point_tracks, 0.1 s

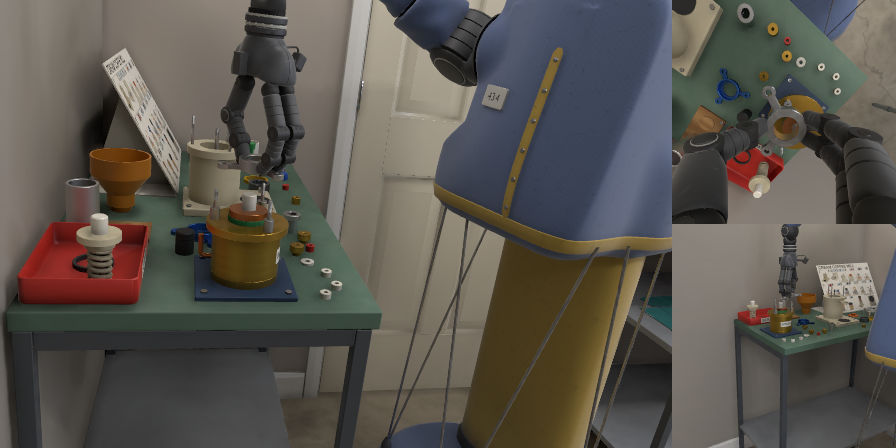R -122 -105 886, -12 93 34, 73 31 -60, 41, tips 0 -31 176, 15 32 178, -15 33 178. Camera 400, 13 -94 -33
0: (261.2, 74.8, 0.845)
1: (242.5, 149.9, 0.904)
2: (268.2, 159.6, 0.868)
3: (0.000, -0.031, 0.176)
4: (0.015, 0.032, 0.178)
5: (-0.015, 0.033, 0.178)

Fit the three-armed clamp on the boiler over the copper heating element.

0: (257.1, 82.9, 0.817)
1: (241.7, 161.2, 0.872)
2: (260.5, 169.2, 0.842)
3: (0.000, 0.006, 0.159)
4: (0.015, 0.002, 0.167)
5: (-0.015, 0.000, 0.167)
